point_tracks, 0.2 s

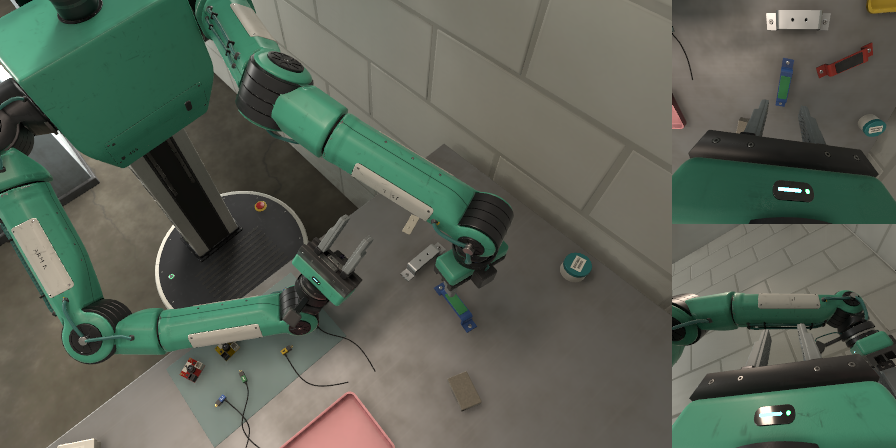R 28 15 767, 46 -69 -55, 72 66 -21, 40. L 230 106 867, 10 50 86, 87 -47 18, 45. Camera 945, -10 -51 -86
0: (319.3, 279.1, 0.834)
1: (339.2, 220.0, 0.774)
2: (366.5, 244.7, 0.761)
10: (471.9, 251.2, 0.764)
11: (476.6, 272.6, 0.873)
12: (447.3, 290.1, 0.861)

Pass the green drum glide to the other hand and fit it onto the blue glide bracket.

done
